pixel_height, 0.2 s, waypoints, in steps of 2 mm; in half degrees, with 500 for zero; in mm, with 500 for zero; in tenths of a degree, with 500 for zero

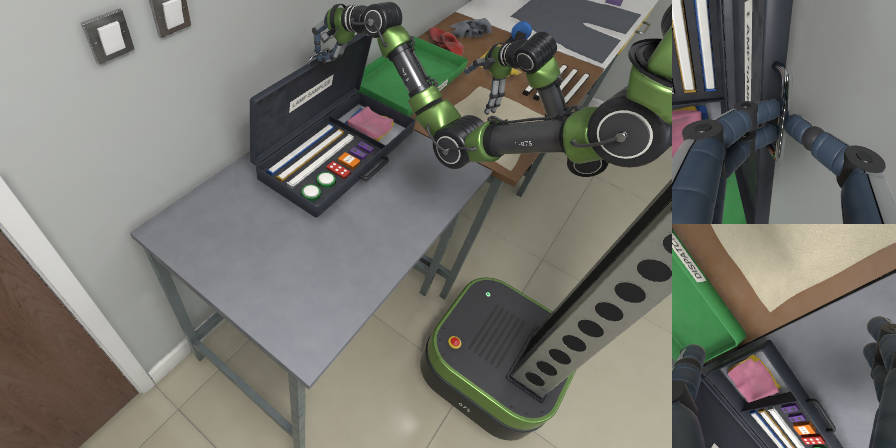R 471 739 1148, -12 95 28, 38 31 -87, 126, tips 0 -75 145, 12 74 146, -12 74 146. L -8 641 1144, -43 84 33, -67 -55 51, 3, tips 0 9 144, 12 -11 147, -12 -12 146. Base. Camera 1761, 4 77 63, 100 -5 0

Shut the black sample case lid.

R479088511500500500499t500500500i500500500 L326055558501500502497t500492497i500509496m500507497 B500500500
